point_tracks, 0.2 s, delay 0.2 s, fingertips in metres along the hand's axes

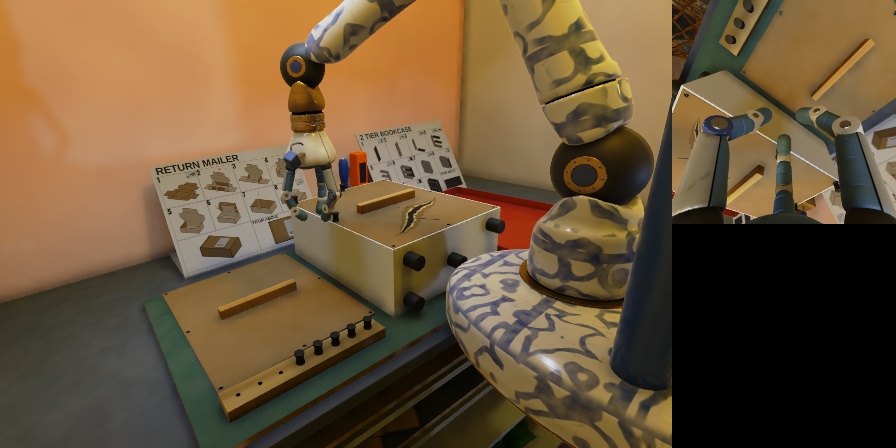R -38 -23 700, 7 93 35, -71 -20 68, 33, tips 0 -24 146, 21 12 146, -21 12 146. Base. Camera 434, -7 -93 -35
0: (309.1, 146.5, 0.658)
1: (324.6, 213.2, 0.682)
2: (306.0, 208.1, 0.718)
3 thumb: (0.000, -0.024, 0.146)
4 index: (0.021, 0.012, 0.146)
5 middle: (-0.021, 0.012, 0.146)
base: (0.000, 0.000, 0.000)

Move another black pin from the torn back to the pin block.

0: (321.3, 134.4, 0.772)
1: (328.9, 193.2, 0.790)
2: (324.1, 187.1, 0.839)
